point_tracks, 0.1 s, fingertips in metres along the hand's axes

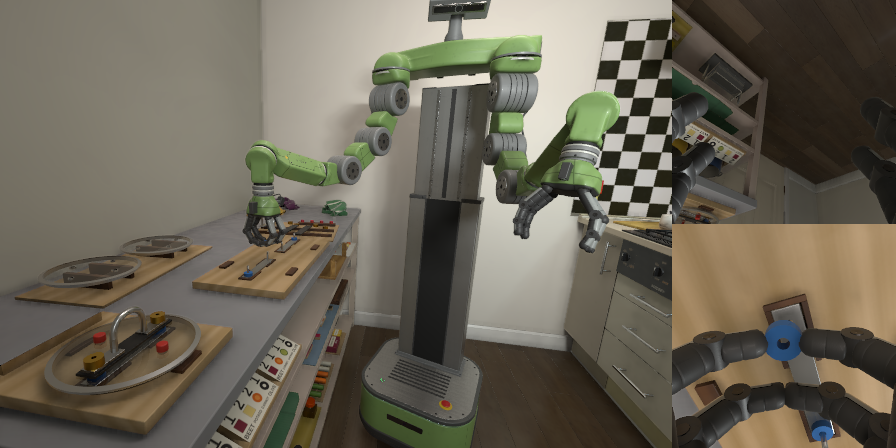R -210 63 938, -3 97 22, 89 13 -43, 17, tips 18 -16 131, 18 16 131, -18 6 130, -18 -6 130. L 421 25 623, -30 95 0, 60 19 -78, 96, tips 18 56 147, 18 -56 147, -18 -56 147, -18 56 147. Base. Camera 344, 3 -98 -22
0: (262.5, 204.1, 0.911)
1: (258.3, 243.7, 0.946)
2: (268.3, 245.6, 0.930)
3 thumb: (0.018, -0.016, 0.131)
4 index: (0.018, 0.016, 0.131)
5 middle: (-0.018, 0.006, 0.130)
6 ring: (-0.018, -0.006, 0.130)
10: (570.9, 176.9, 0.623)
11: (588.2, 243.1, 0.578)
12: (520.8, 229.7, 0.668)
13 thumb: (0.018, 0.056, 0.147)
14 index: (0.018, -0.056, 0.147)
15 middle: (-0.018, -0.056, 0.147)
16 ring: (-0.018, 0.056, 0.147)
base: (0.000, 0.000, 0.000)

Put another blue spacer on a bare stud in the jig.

0: (262.4, 208.1, 0.902)
1: (260.1, 248.5, 0.933)
2: (265.9, 249.6, 0.924)
3 thumb: (0.018, -0.013, 0.129)
4 index: (0.018, 0.012, 0.129)
5 middle: (-0.018, 0.003, 0.128)
6 ring: (-0.018, -0.003, 0.129)
10: (570.9, 176.9, 0.623)
11: (588.5, 243.1, 0.578)
12: (520.6, 229.6, 0.669)
14 index: (0.018, -0.057, 0.147)
15 middle: (-0.018, -0.057, 0.147)
16 ring: (-0.018, 0.057, 0.147)
